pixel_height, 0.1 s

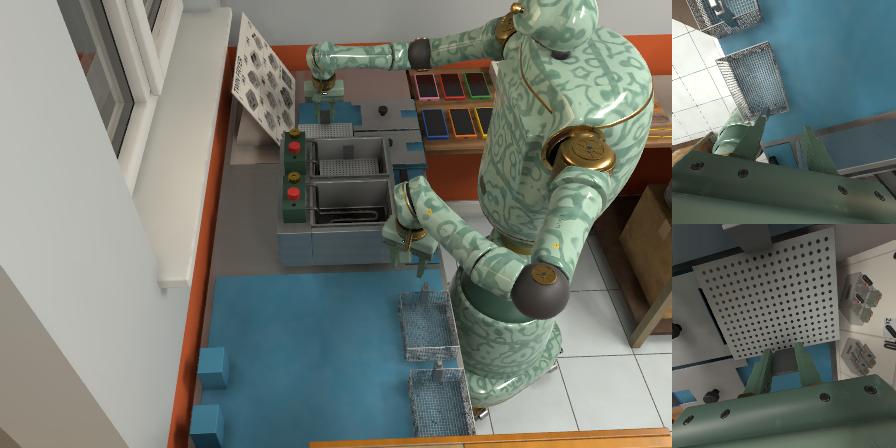R -44 1134 1431, 0 100 1, -100 0 -4, 30. L 145 1030 788, 1 100 0, -88 1 47, 50. Base. Camera 1226, -1 75 66, 100 1 0

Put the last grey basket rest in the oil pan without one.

R324110118499500500490 L407265196 B500500500
